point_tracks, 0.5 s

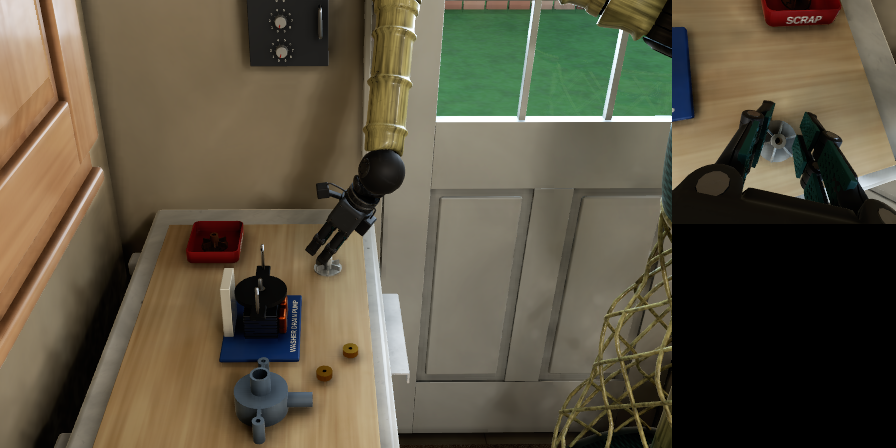R -24 46 1538, -47 62 63, 43 -46 78, 34. Base. Camera 1738, 0 -86 -51
0: (351.8, 208.3, 1.462)
1: (317.4, 251.7, 1.517)
2: (329.0, 239.0, 1.559)
base: (0.000, 0.000, 0.000)

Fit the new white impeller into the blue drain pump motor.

0: (350.8, 211.2, 1.468)
1: (316.4, 254.4, 1.521)
2: (328.0, 241.7, 1.563)
